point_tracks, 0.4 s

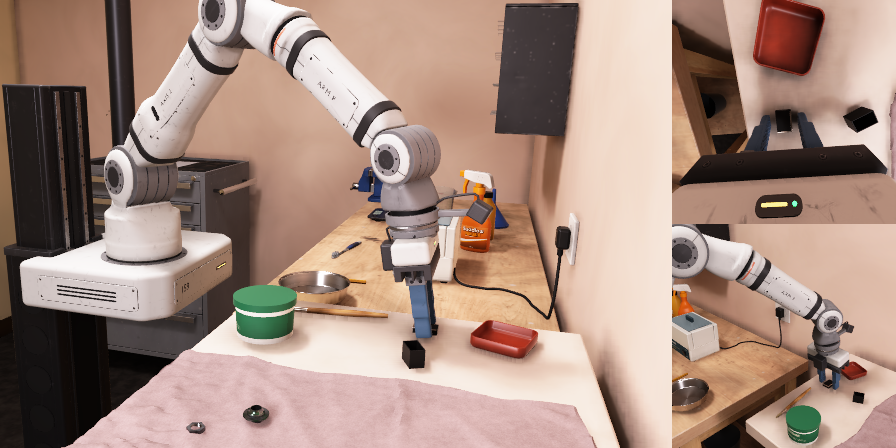R 119 130 796, 14 97 18, -26 21 -94, 39. Camera 311, 3 -98 -22
0: (413.9, 233.2, 0.774)
1: (426.9, 312.6, 0.824)
2: (421.8, 328.7, 0.769)

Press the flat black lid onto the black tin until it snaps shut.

0: (412.4, 233.2, 0.775)
1: (424.3, 315.7, 0.813)
2: (421.4, 324.7, 0.782)
